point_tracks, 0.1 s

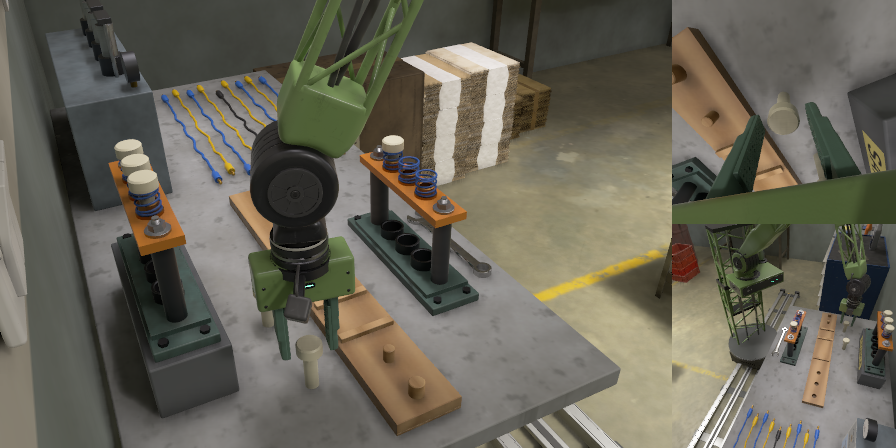R -33 151 773, 4 85 53, -96 17 -20, 47. Base. Camera 600, -4 -85 -53
0: (300.7, 267.5, 0.709)
1: (334.4, 341.3, 0.780)
2: (280.7, 353.0, 0.766)
base: (0.000, 0.000, 0.000)

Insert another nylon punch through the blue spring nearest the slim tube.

0: (301.1, 270.4, 0.711)
1: (325.1, 345.8, 0.779)
2: (290.7, 353.3, 0.771)
